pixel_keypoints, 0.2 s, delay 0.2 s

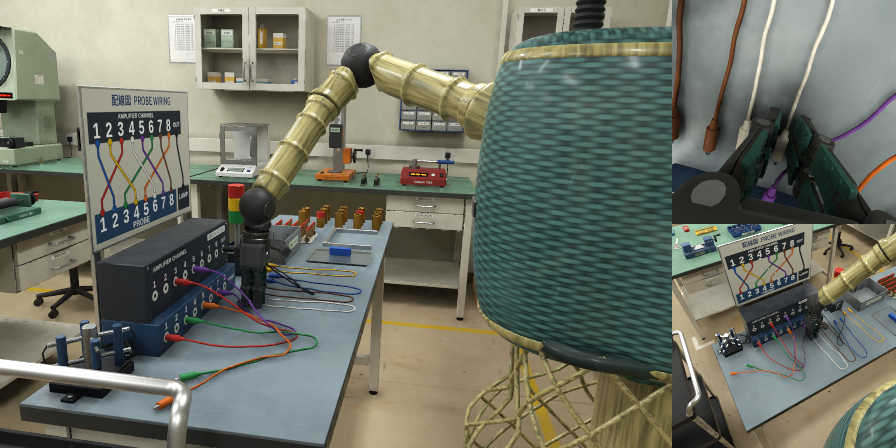R -203 182 1291, -8 97 22, -11 21 -97, 19. Base. Camera 492, 3 -97 -22

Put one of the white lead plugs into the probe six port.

R419540500418607494416612507 B500500500
